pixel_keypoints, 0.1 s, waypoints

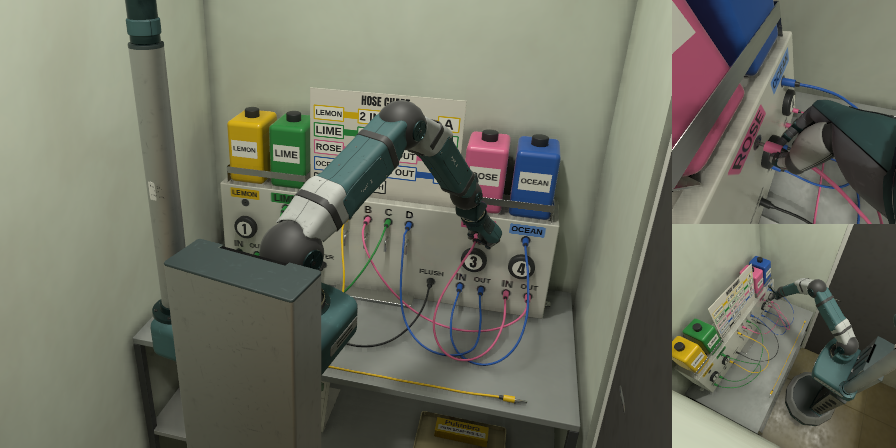R 380 40 1756, -18 32 93, 85 52 -2, 4, tips 15 32 124, 15 61 126, 6 43 74. Base. Camera 1072, 1 -89 -45

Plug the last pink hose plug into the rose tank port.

R656498502636516502641521502t504528488i506472486m500500497 B500500500
